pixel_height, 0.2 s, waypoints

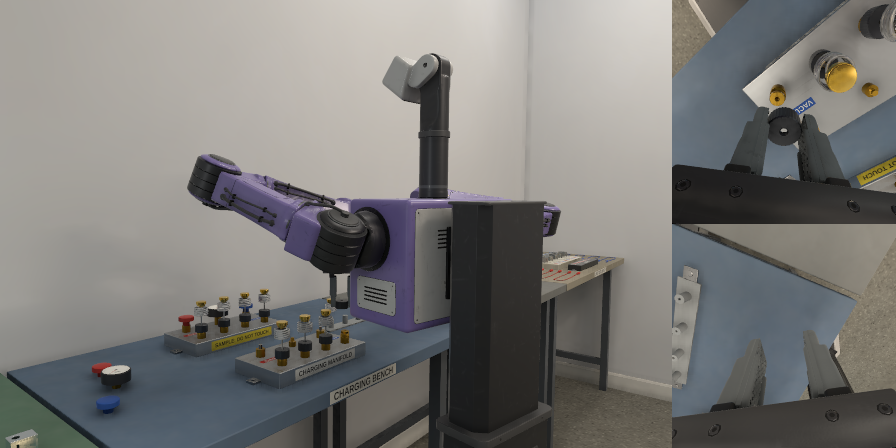R 274 224 1525, 0 100 0, 99 0 -16, 38. L 15 268 1209, -1 100 0, -100 -1 -1, 31. Base. Camera 405, 0 6 100, 100 0 0

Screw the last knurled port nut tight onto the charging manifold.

R424264181 L344316098501487499469 B500500500
